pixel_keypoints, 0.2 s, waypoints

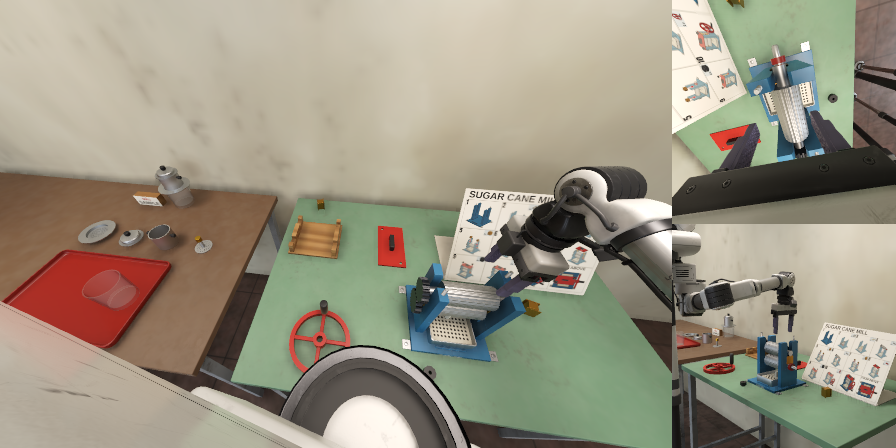R 341 105 471, -7 67 74, -16 72 -67, 71. Base. Camera 670, 0 -68 -73

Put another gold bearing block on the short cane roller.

R734517513681547502694595523 B500500500
